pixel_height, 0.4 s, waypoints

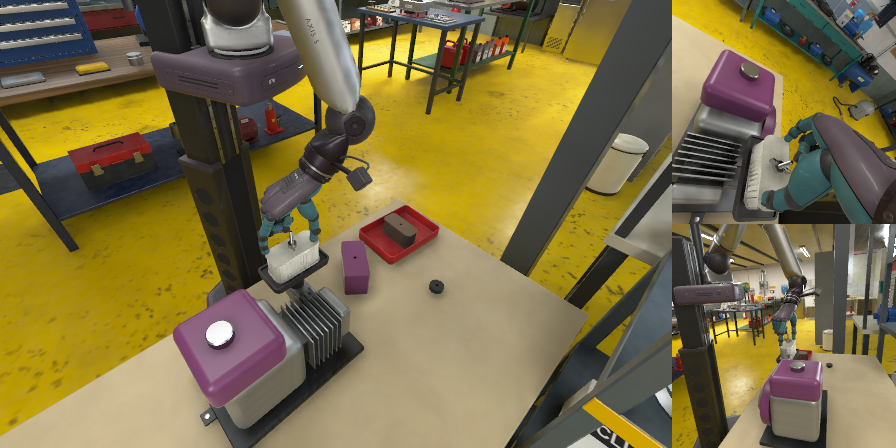R -78 418 418, -1 100 -1, -93 -1 -38, 50, tips 15 2 124, 15 91 125, 7 43 74, -10 40 66, -22 39 59. Base. Camera 674, 1 67 75, 100 -1 0

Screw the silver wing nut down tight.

R263240257501463499501t500499500i500500499m500500500r500500500l500500500 B500500500
